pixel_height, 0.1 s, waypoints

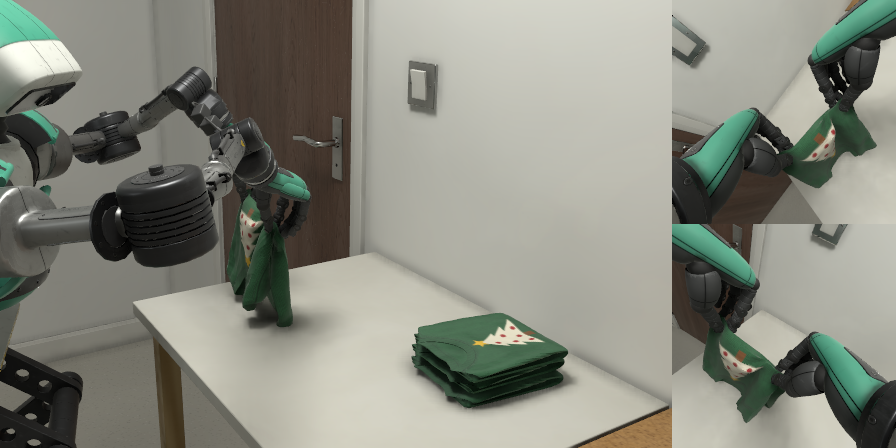R -101 404 1264, -13 95 29, 77 -9 64, 0, tips 20 37 125, 21 53 127, 3 51 125, -13 47 122, -28 49 110. L -152 383 1372, -1 100 2, -99 0 -16, 2, tips 11 -34 125, 21 -50 126, 5 -53 127, -13 -49 123, -28 -49 109. Base. Camera 593, 0 30 95, 100 -1 0

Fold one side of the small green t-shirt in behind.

R283229184497500499499t500539480i497475488m502492495r500500500l500500500 L258199205497500499498t508462481i497522489m500512494r501502499l500500500 B500500500
